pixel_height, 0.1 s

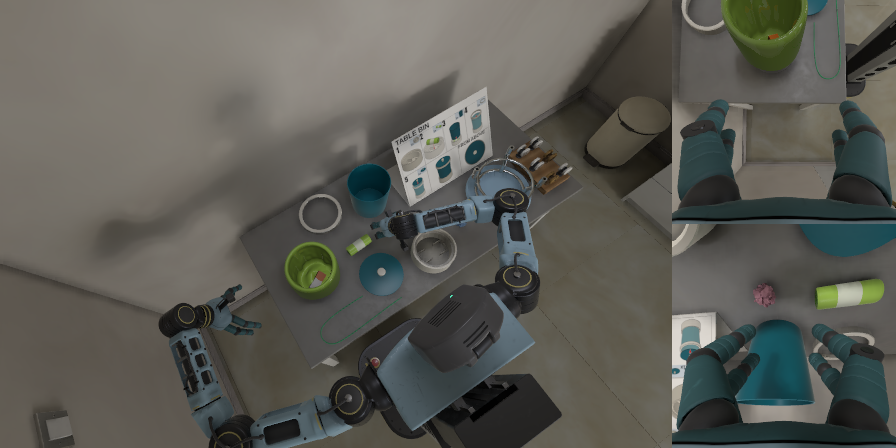R 72 1182 504, -20 89 42, -90 1 -44, 57, tips 19 -37 131, 19 37 131, -19 37 131, -19 -37 131. L -368 1047 188, 43 87 26, 52 0 -85, 112, tips 19 66 131, 19 -66 131, -19 -66 131, -19 66 131. Base. Camera 1313, -8 91 40, 100 9 0

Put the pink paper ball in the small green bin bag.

R392223091504509503501t500500500i500500500m500499500r500501500 L243308266m500500500 B500500500
